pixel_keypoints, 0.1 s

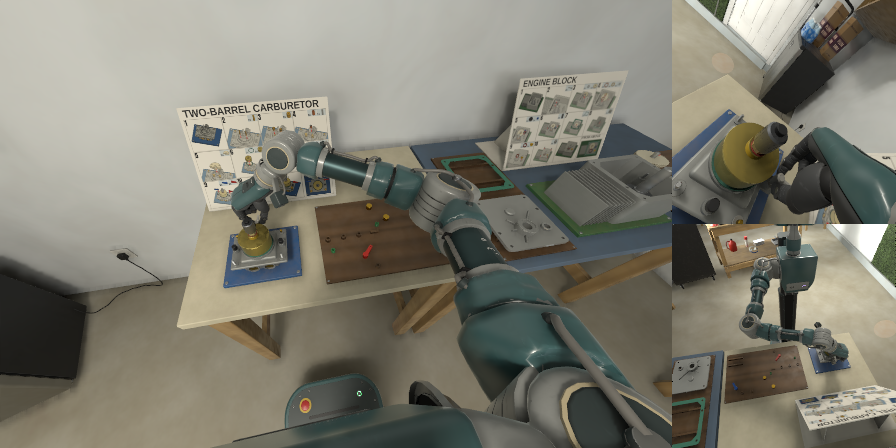R -208 -8 590, -3 57 82, -98 13 -12, 2, tips 15 35 125, 16 59 126, 7 45 65, -10 41 58, -21 41 52. Base. Head -10 52. Camera 548, 0 -61 -79

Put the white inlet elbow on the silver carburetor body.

R406447504424493502418495504t501508498i501493498m500500500r501500501l500500500 B500500500
